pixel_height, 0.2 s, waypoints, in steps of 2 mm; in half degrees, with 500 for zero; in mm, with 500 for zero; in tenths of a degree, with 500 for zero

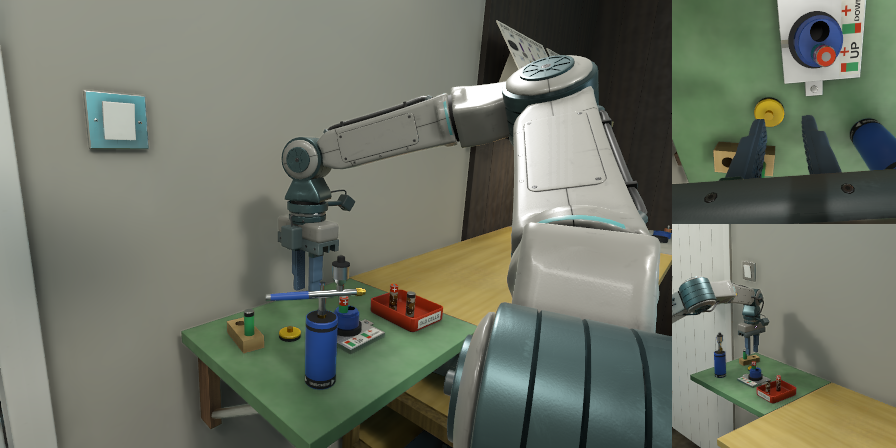R -45 254 646, 0 100 0, 70 0 -71, 31. Base. Camera 1174, 1 21 98, 100 -3 0

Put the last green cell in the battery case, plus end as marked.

R272288460500500500500 B500500500
